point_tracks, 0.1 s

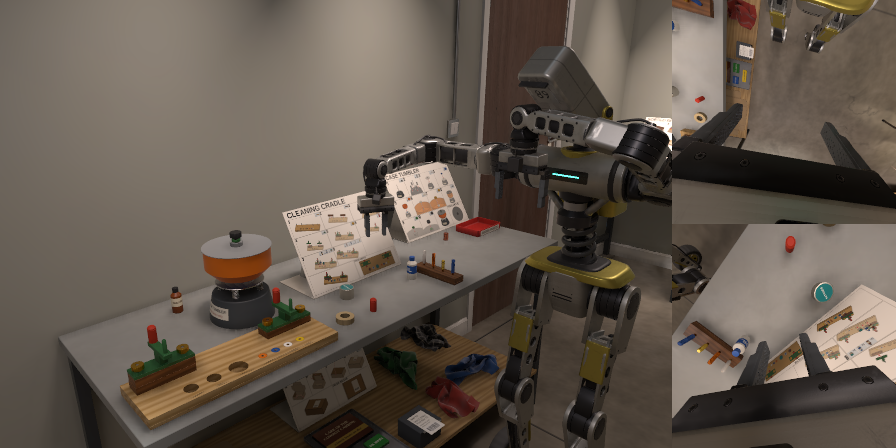R 129 26 1733, 3 95 31, -98 9 -17, 43. L 476 -67 1387, 3 95 31, 66 22 -72, 110. Base. Camera 773, -3 -95 -31
0: (374.7, 195.3, 1.696)
1: (384.3, 230.2, 1.738)
2: (365.5, 231.9, 1.727)
10: (522.3, 151.4, 1.350)
11: (542.0, 202.1, 1.341)
12: (496.5, 192.9, 1.434)
base: (0.000, 0.000, 0.000)

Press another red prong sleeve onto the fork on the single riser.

0: (374.5, 195.4, 1.695)
1: (384.2, 230.3, 1.738)
2: (365.4, 232.0, 1.727)
10: (522.2, 151.6, 1.350)
11: (541.9, 202.2, 1.340)
12: (496.4, 193.0, 1.434)
base: (-0.062, 0.000, -0.001)
